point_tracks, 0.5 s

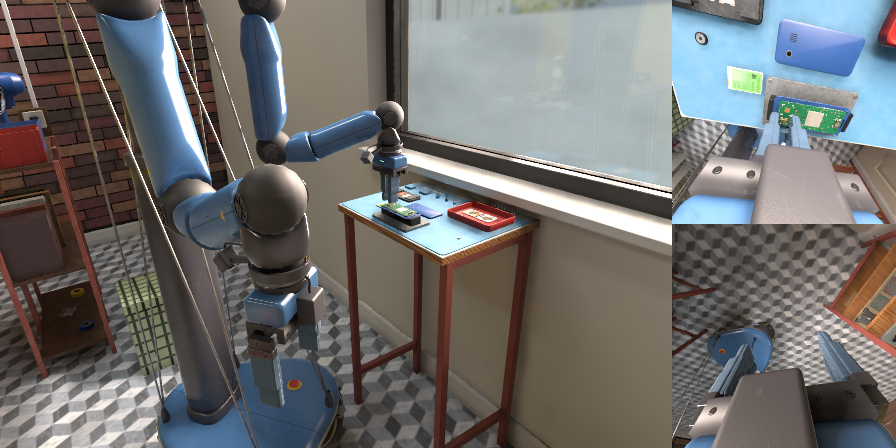R -55 179 568, 6 92 39, -38 38 -84, 94. L 151 -76 1264, 6 92 39, 52 31 -79, 17. Base. Camera 495, -6 -92 -39
0: (280.9, 282.3, 0.521)
1: (310.1, 337.8, 0.616)
2: (268.3, 397.1, 0.520)
10: (388.6, 153.9, 1.216)
11: (393.0, 197.5, 1.249)
12: (385.0, 194.1, 1.278)
base: (0.000, 0.000, 0.000)

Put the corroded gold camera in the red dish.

0: (281.1, 282.5, 0.521)
1: (310.2, 337.9, 0.616)
2: (268.5, 397.2, 0.520)
10: (388.6, 158.0, 1.220)
11: (392.6, 201.2, 1.254)
12: (385.4, 198.1, 1.280)
